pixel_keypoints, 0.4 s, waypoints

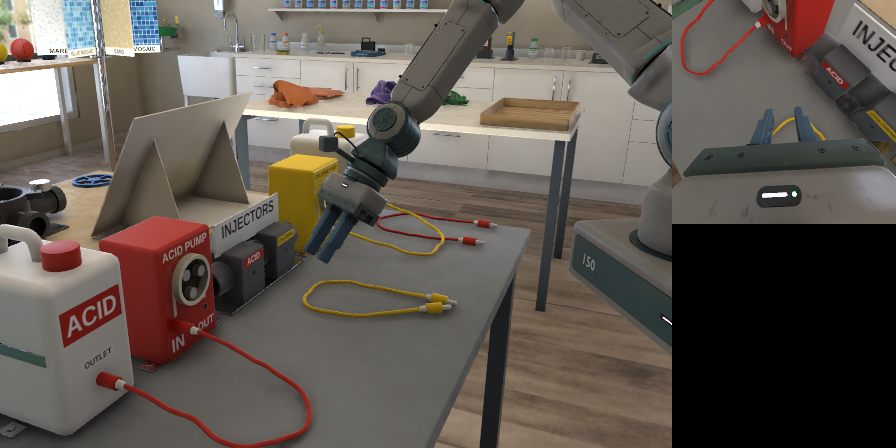R -27 41 991, -53 85 -4, -53 -29 80, 30. Base. Camera 472, 0 -94 -33

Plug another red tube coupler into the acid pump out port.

R536413588529514579503506560 B500500500
